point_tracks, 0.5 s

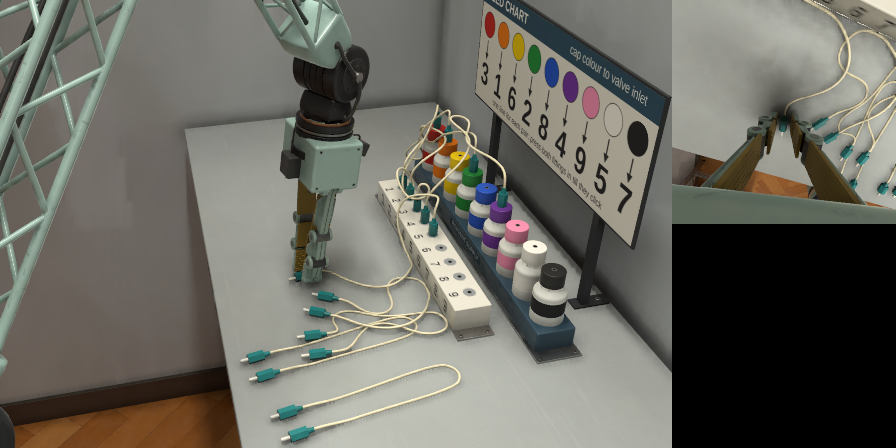R -47 65 1294, -12 87 48, 44 48 -76, 26. Base. Camera 1630, -1 -84 -54
0: (314.5, 198.5, 1.237)
1: (301.3, 255.0, 1.312)
2: (312.7, 269.3, 1.277)
base: (0.000, 0.000, 0.000)

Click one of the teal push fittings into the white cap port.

0: (314.5, 201.3, 1.240)
1: (302.7, 259.0, 1.311)
2: (311.6, 270.3, 1.283)
